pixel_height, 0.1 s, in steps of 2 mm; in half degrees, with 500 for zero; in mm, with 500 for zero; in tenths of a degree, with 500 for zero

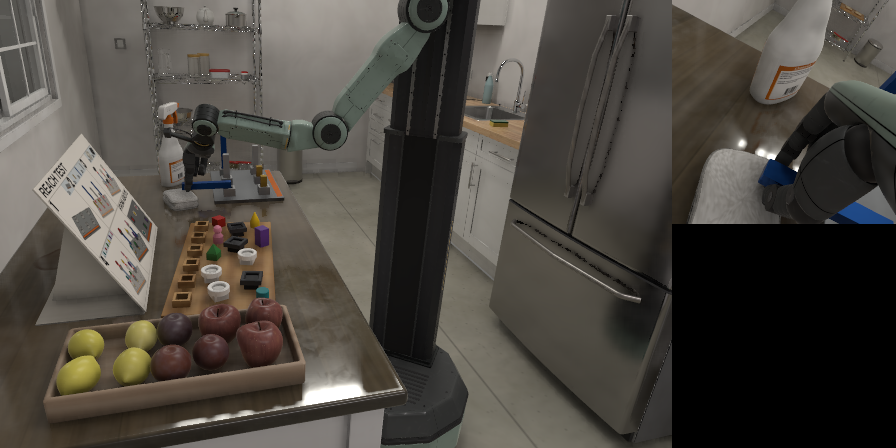R -441 494 1456, -20 98 -5, -26 0 97, 11, tips 19 33 149, 21 74 150, 8 53 89, -14 48 80. Base. Camera 1462, 2 39 92, 100 -4 0

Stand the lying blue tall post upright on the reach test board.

R187183484500500500497t500499500i501494500m500500500r500500500 B500500500
